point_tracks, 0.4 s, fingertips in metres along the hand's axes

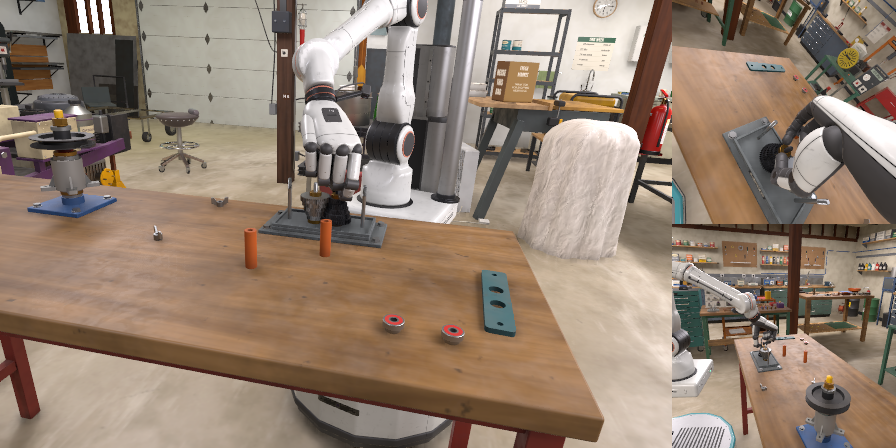R 5 -51 886, -5 93 36, 31 36 -88, 9, tips 25 44 155, 25 85 156, 9 64 89, -15 61 80, -31 60 72. Base. Camera 334, 5 -94 -35
0: (340.7, 139.0, 0.843)
1: (335.3, 195.9, 0.898)
2: (339.7, 200.2, 0.873)
3 thumb: (0.025, 0.044, 0.155)
4 index: (0.025, 0.085, 0.156)
5 middle: (0.009, 0.064, 0.089)
6 ring: (-0.015, 0.061, 0.080)
7 little: (-0.031, 0.060, 0.072)
base: (0.000, 0.000, 0.000)

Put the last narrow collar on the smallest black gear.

0: (340.7, 139.5, 0.843)
1: (334.8, 195.8, 0.901)
2: (340.2, 201.2, 0.870)
3 thumb: (0.025, 0.040, 0.154)
4 index: (0.025, 0.089, 0.156)
